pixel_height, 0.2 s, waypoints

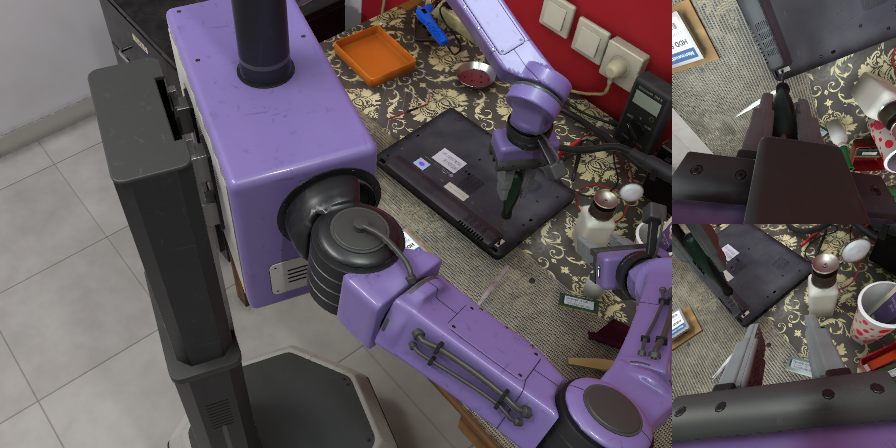R 404 918 697, -9 58 81, 99 0 10, 42. L 291 933 830, 0 100 0, 99 0 14, 23. Base. Camera 1096, 0 78 63, 100 1 0

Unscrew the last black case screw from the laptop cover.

R599245178500500500500 L508189161500415500477 B500500500
